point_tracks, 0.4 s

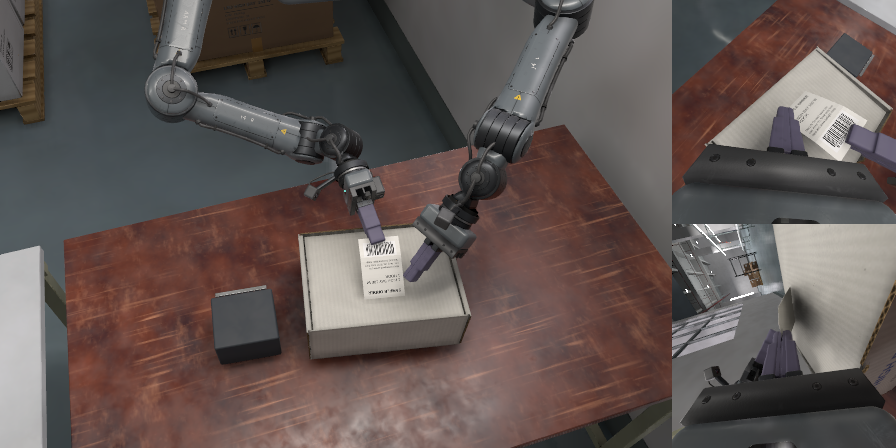R 75 26 1131, 31 89 -33, -2 35 93, 0. L 138 89 1078, -53 79 30, -66 -61 44, 0. Base. Camera 1102, 0 -59 -81
0: (354.4, 181.4, 1.170)
1: (375.5, 235.0, 1.121)
2: (374.6, 238.5, 1.140)
10: (451.4, 219.5, 1.042)
11: (408.0, 269.2, 1.083)
12: (416.1, 276.4, 1.074)
base: (0.000, 0.000, 0.000)

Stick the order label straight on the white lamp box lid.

0: (354.5, 184.7, 1.185)
1: (374.9, 239.6, 1.145)
2: (373.8, 242.3, 1.164)
10: (428.6, 228.0, 1.054)
11: (386.7, 276.9, 1.094)
12: (394.4, 284.0, 1.085)
